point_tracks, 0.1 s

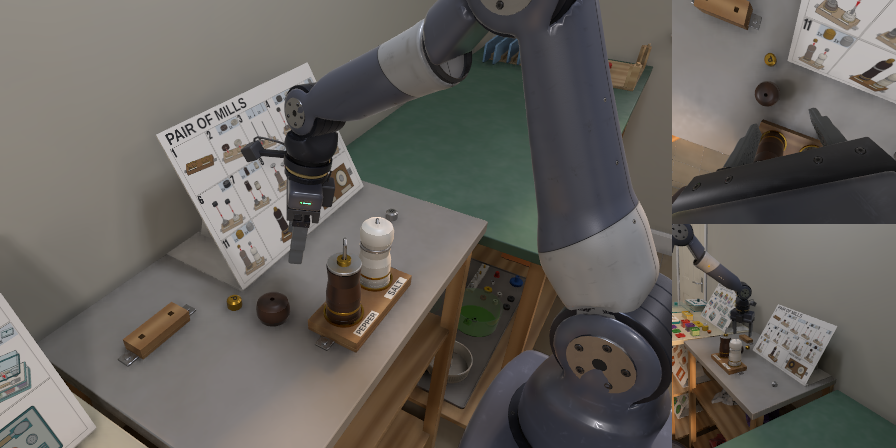R -64 26 853, -17 82 55, -8 -57 82, 71. Base. Camera 648, 1 -82 -58
0: (304.8, 173.9, 0.787)
1: (294.9, 257.1, 0.816)
2: (294.2, 222.9, 0.891)
base: (0.000, 0.000, 0.000)

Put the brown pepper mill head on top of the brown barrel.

0: (285.8, 199.8, 0.783)
1: (277.1, 282.6, 0.812)
2: (276.2, 246.2, 0.887)
